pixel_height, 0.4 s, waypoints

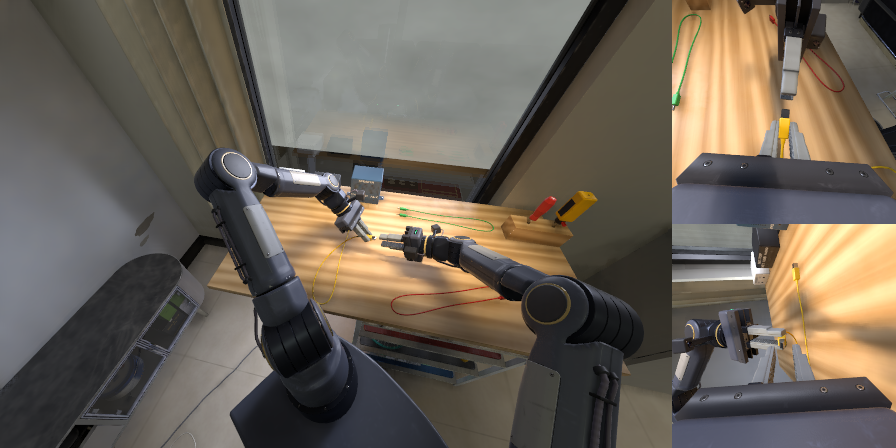R 160 590 454, -84 34 43, 31 94 -15, 24. L 106 602 482, 63 71 -32, -44 -1 -90, 14. Base. Camera 702, 0 75 67, 100 0 0

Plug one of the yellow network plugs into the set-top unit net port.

R395241125543482478500 L354225099494470519486 B500500500
